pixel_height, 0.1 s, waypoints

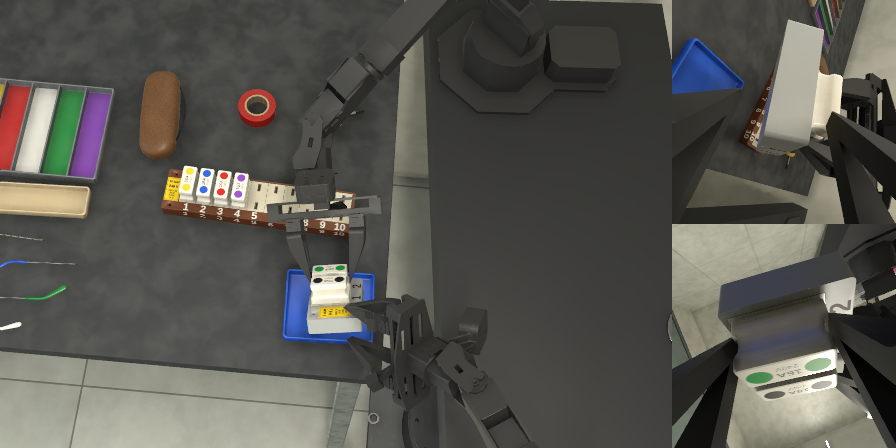R 40 1120 413, 10 43 -90, 99 -16 3, 49. L 73 1100 339, -65 51 56, -12 -80 59, 50. Camera 1304, 4 92 40, 100 -4 0

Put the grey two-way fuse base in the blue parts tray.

R329274176506500500491 L371332219500500499515
